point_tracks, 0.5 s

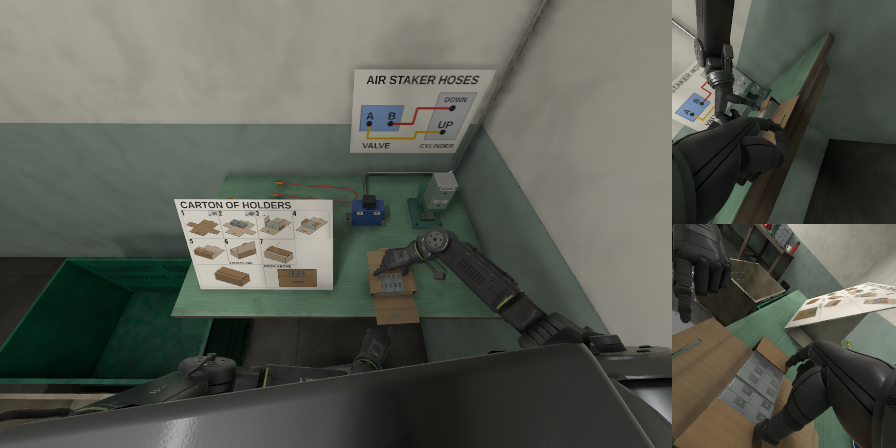R 168 156 743, -5 58 82, -100 -1 -5, 54, tips 14 -6 103, 13 85 105, 5 36 63, -8 34 56, -18 33 50. L 118 335 672, 4 32 95, -57 78 -25, 0, tips 28 -66 79, 24 -92 102, 4 -34 54, -8 -32 49, -18 -32 46. Base. Camera 740, 0 -58 -82
0: (398.7, 254.8, 0.646)
1: (400.1, 272.6, 0.745)
2: (376.7, 272.7, 0.741)
3: (0.014, -0.006, 0.103)
4: (0.013, 0.085, 0.105)
5: (0.005, 0.036, 0.063)
6: (-0.008, 0.034, 0.056)
7: (-0.018, 0.033, 0.050)
10: (383.3, 348.5, 0.558)
11: (374.8, 344.2, 0.669)
12: (378.5, 337.8, 0.674)
13: (0.028, -0.066, 0.079)
14: (0.024, -0.092, 0.102)
15: (0.004, -0.034, 0.054)
16: (-0.008, -0.032, 0.049)
17: (-0.018, -0.032, 0.046)
base: (0.000, 0.000, 0.000)

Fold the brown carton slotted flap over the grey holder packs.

0: (398.8, 255.4, 0.648)
1: (399.2, 273.2, 0.748)
2: (377.2, 273.2, 0.743)
3: (0.015, -0.004, 0.104)
4: (0.013, 0.081, 0.105)
5: (0.006, 0.036, 0.063)
6: (-0.008, 0.034, 0.055)
10: (382.4, 344.6, 0.566)
11: (374.2, 341.0, 0.677)
12: (377.9, 334.7, 0.682)
13: (0.028, -0.065, 0.079)
